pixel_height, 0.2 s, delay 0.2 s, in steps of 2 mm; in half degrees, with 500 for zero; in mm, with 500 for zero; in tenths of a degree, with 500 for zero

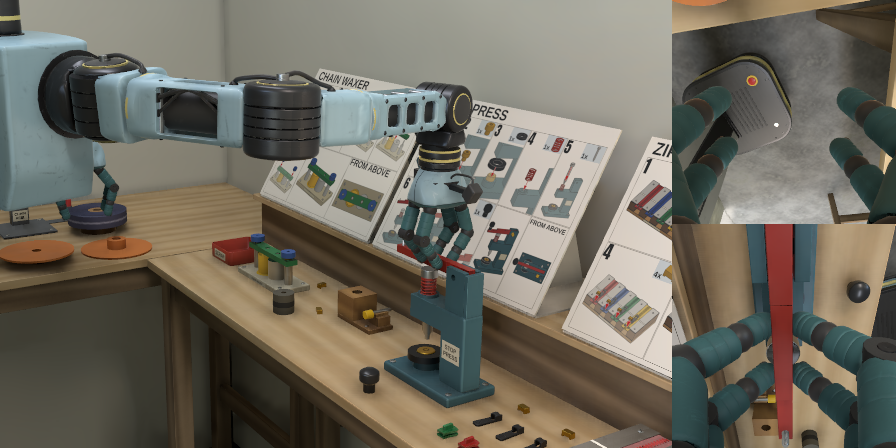R 149 438 1392, 0 100 0, -86 0 -51, 7, tips 18 -12 129, 19 11 129, -19 11 129, -19 -12 129. L -479 493 1858, 0 100 1, 92 0 39, 62, tips 19 39 131, 19 -39 131, -19 -39 131, -19 40 131. Base. Camera 1432, 0 27 96, 100 -1 0

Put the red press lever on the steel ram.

R435260494500500500493t500508497i500487494m500486494r500514494 L084208470500500500501t500500500i500500500m500500500r500500500
